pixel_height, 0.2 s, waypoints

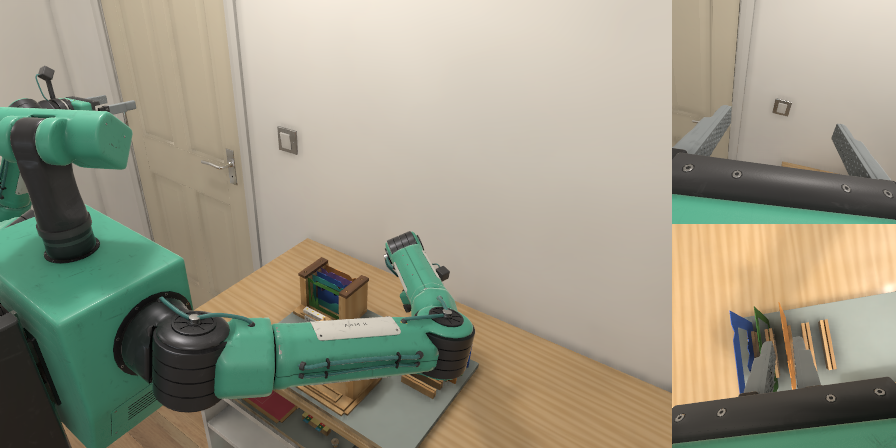R 231 848 954, 39 86 -33, -62 -2 -78, 20. L -546 382 1257, 58 7 81, 81 -5 -58, 110. Base. Camera 1009, -1 50 86, 100 1 0

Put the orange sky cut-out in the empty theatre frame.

R436329154500500499500 L115102626 B500500500
